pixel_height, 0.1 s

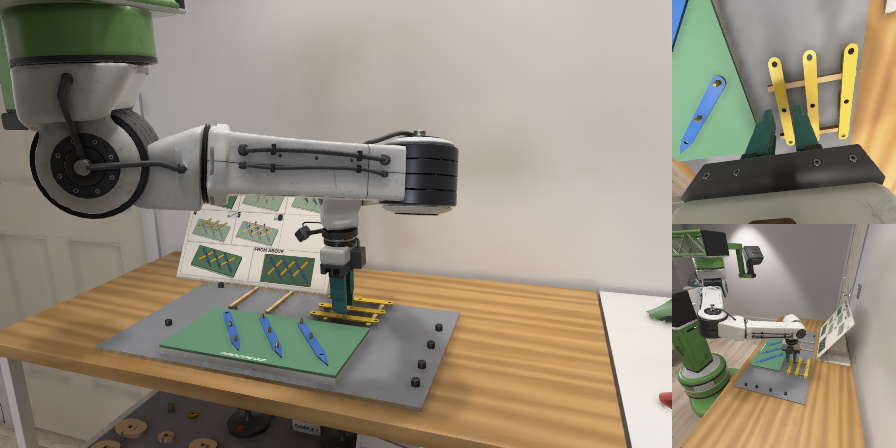R -2 411 973, 1 100 0, 37 0 93, 27. Base. Camera 461, -1 25 97, 100 4 0

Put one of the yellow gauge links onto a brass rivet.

R342303047500500500500 B500500500
